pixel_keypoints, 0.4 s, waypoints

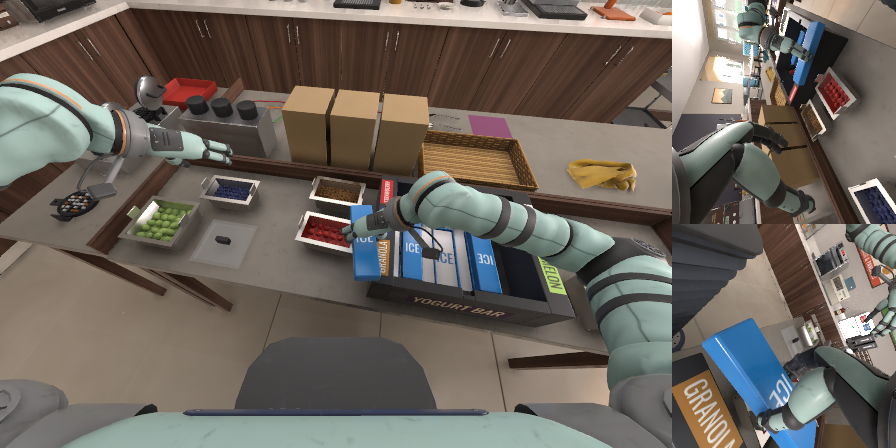R 64 33 517, 0 32 95, -100 2 -1, 49, tips 13 7 105, 17 69 106, 4 69 106. L -255 -124 442, -12 -1 99, -98 18 -12, 66, tips 13 0 104, 20 -78 105, 5 -79 106. Base. Head 0 50. Camera 607, 0 -56 -83

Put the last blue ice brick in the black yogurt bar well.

R534494499538519499515520499t501529495i499482497m500489498 L333370501350408502392400500t500500500m500500500 B490410532 E500500
